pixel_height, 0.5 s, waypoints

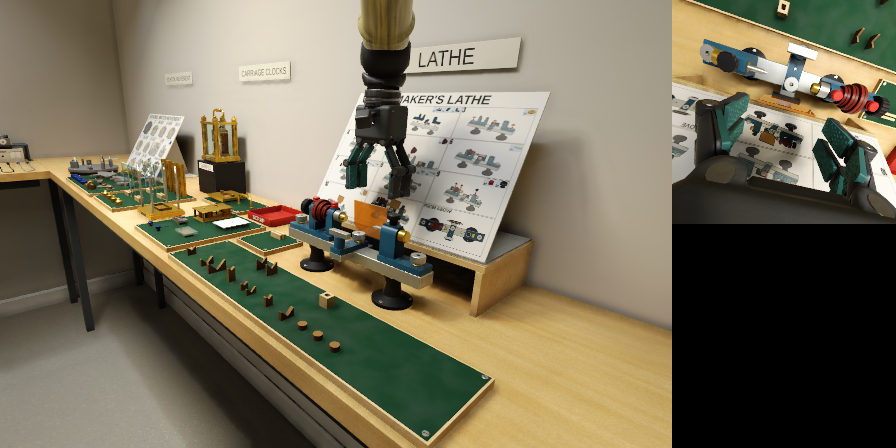R 80 139 703, 0 100 0, -69 0 73, 92. Base. Camera 305, 1 29 96, 100 -3 0

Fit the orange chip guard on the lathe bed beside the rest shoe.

R363158223500500499508 B500500500
